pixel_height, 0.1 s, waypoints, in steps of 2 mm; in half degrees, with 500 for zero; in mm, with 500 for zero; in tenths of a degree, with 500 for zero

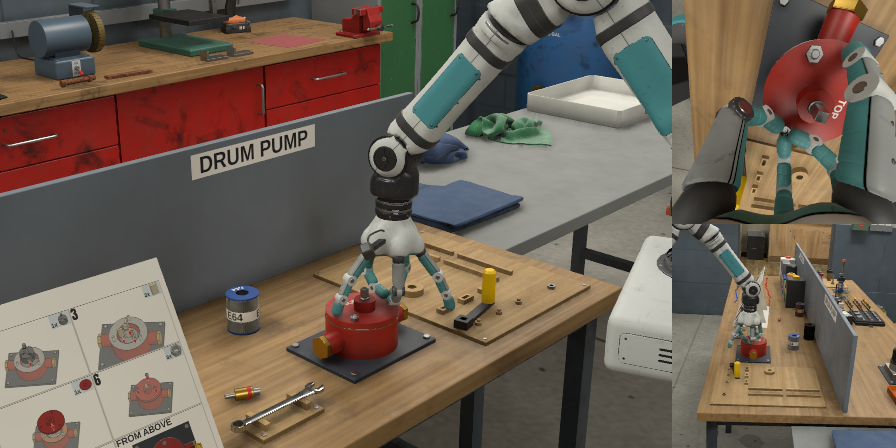R 86 692 1486, -2 100 -4, -16 4 99, 11, tips 0 -13 133, 94 -30 143, 8 10 132, -8 11 133, -94 -30 143. Base. Camera 1613, 0 35 94, 100 1 0

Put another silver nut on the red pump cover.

R389299460498455504502t500499500i500500500m501501500r499501500l500500500 B500499500
